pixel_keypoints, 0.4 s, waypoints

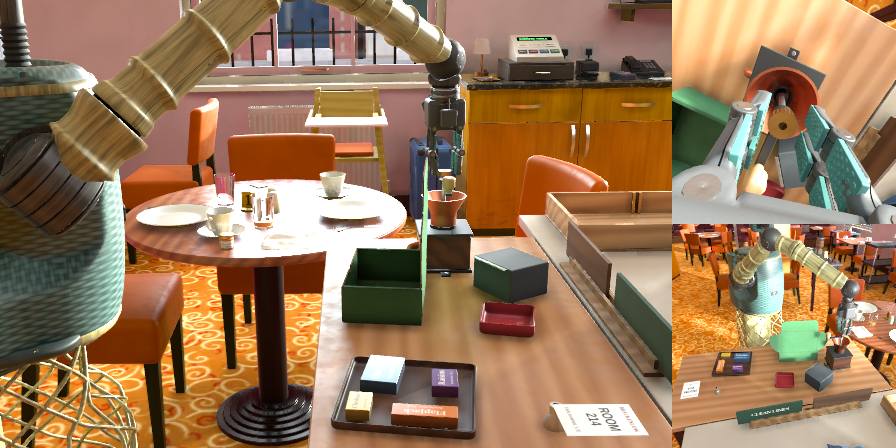R 240 -130 1722, 4 95 30, 100 -7 7, 38. Base. Camera 1408, -2 -96 -29

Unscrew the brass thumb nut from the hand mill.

R608331500595409509620413490 B500500500
